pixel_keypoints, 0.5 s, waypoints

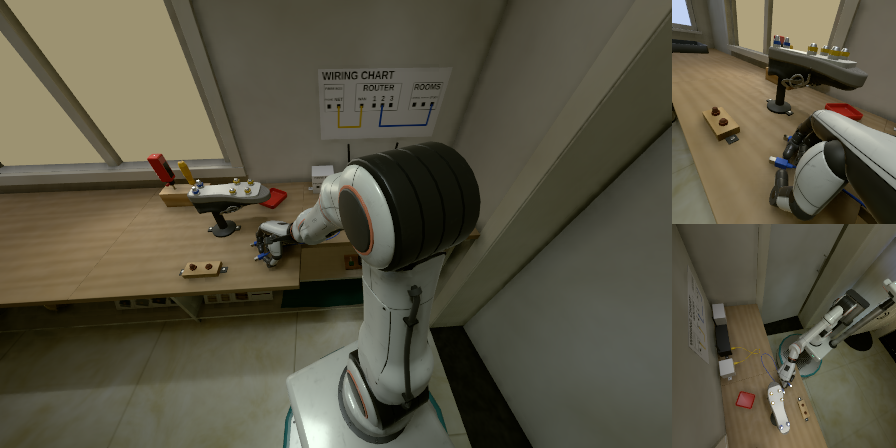R -254 117 786, -42 76 49, -54 -65 54, 9, tips 25 45 155, 25 89 157, 9 62 105, -14 57 94, -30 56 85. Base. Camera 1424, 0 -71 -71

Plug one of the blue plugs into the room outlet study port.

R438512494430556492428550485t500500500i500499500m500500500r500500500l500500500 B500500500
